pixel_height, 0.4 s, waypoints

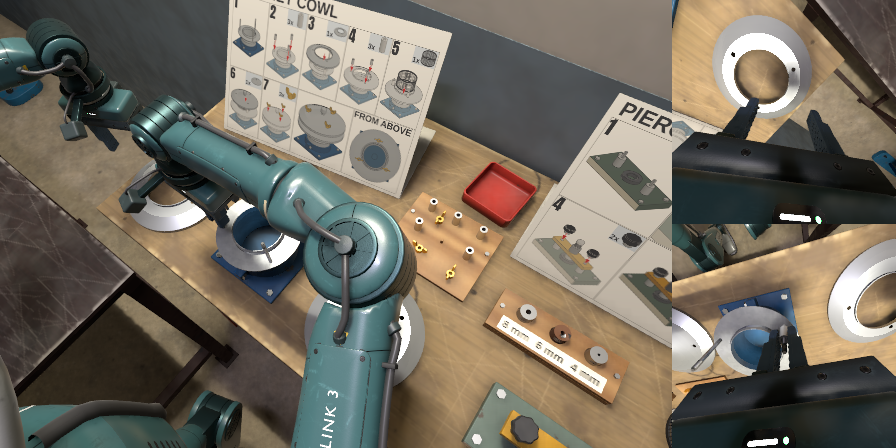R -225 575 344, 0 100 0, -79 0 61, 12. L -405 572 496, 0 100 0, -98 0 21, 68. Base. Camera 690, -5 87 49, 100 5 0

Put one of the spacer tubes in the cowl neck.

R218220102500500500512 L130145118
